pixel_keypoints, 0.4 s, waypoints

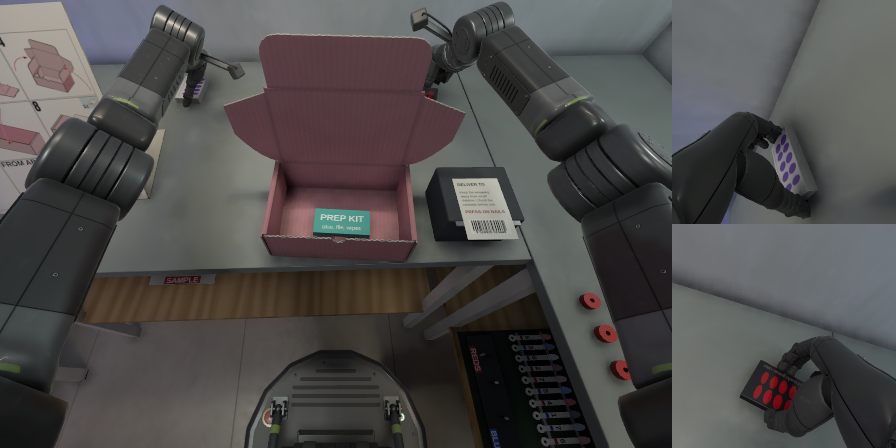R 199 -322 682, -25 43 87, 23 -85 48, 51, tips 15 13 124, 24 79 126, 6 79 125, -10 40 62, -21 39 56. L -352 -336 697, -50 39 78, -4 88 -46, 89, tips 15 5 125, 20 -101 126, 4 -97 125, -12 -96 122, -28 -97 106. Base. Head 0 50. Camera 1234, 0 -49 -87

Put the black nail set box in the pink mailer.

R613219487581305494583283484t500514498i499492499m500492498r500500496l500500498 L362226488351310494361274484t501489502i500504501m500504500r500501500l500500500 B500500500 E499500
